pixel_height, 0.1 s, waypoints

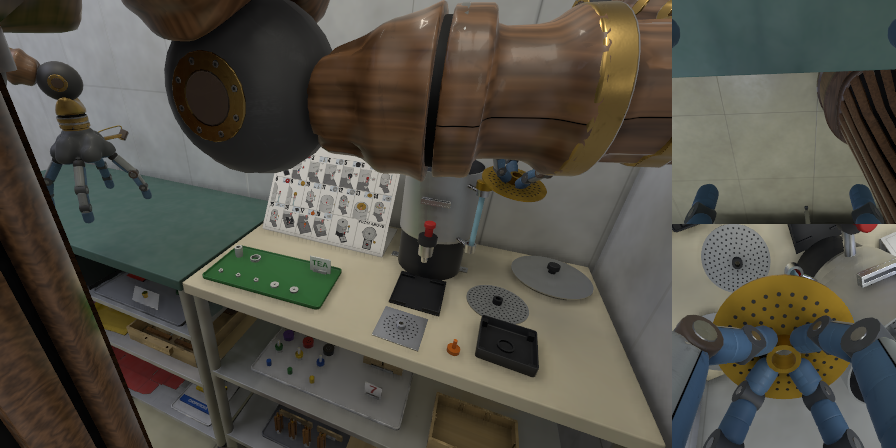R 371 216 640, -5 97 25, -2 -25 97, 22, tips 0 -21 178, 21 0 178, 0 20 178, -20 0 178. L -611 359 804, 0 100 1, 94 0 34, 195, tips 0 110 179, 110 0 179, 0 -110 179, -110 0 179. Base. Camera 548, 1 46 89, 100 -2 0

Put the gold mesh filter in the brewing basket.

R480151352493499501485t500511494i481502490m499481489r518498490 L099197189 B500500500
